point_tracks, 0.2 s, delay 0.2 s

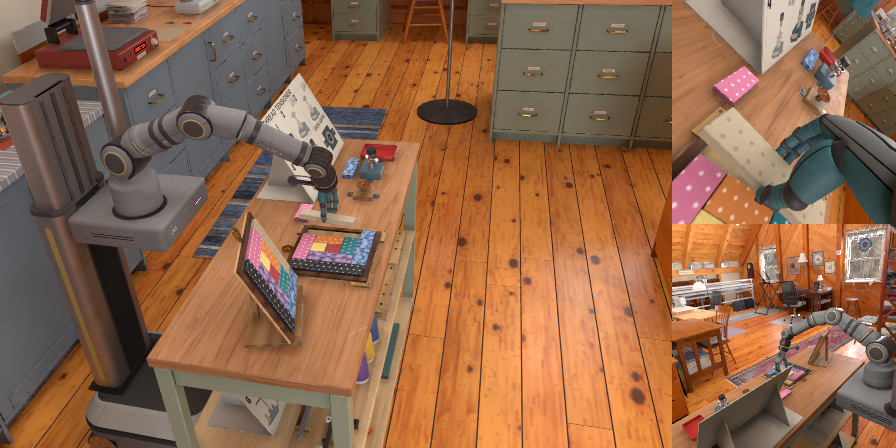R -23 -27 1741, -1 91 41, 33 -38 86, 34, tips 13 11 105, 17 58 106, 4 59 105. Base. Camera 1796, -5 -83 -55
0: (327.0, 172.7, 1.692)
1: (323.4, 216.9, 1.717)
2: (330.1, 209.7, 1.764)
3: (0.013, 0.011, 0.105)
4: (0.017, 0.058, 0.106)
5: (0.004, 0.059, 0.105)
base: (0.000, 0.000, 0.000)

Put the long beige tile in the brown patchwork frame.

0: (331.8, 179.3, 1.715)
1: (330.5, 222.2, 1.744)
2: (334.0, 216.8, 1.780)
3: (0.014, 0.026, 0.103)
4: (0.018, 0.048, 0.103)
5: (0.004, 0.054, 0.104)
